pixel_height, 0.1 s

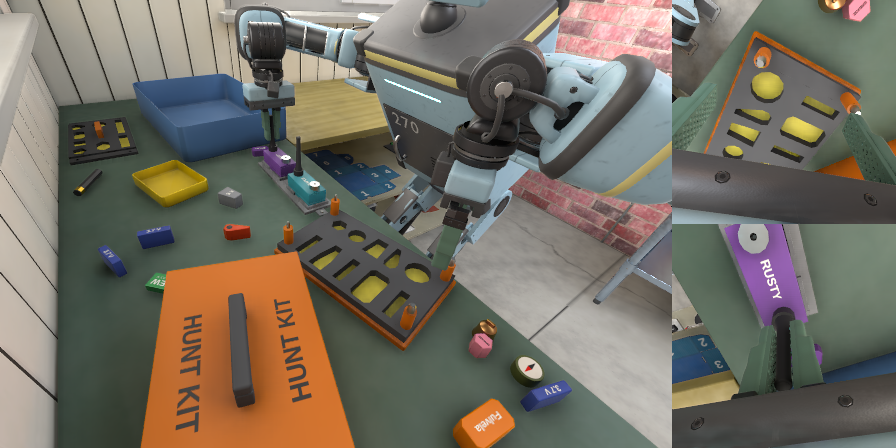R -141 328 771, 1 100 0, -87 1 -50, 12. L 185 280 345, 1 100 0, -44 0 -90, 110. Base. Camera 419, 4 62 78, 100 -7 0

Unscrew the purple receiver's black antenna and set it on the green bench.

R271133090500500500488 L449233138
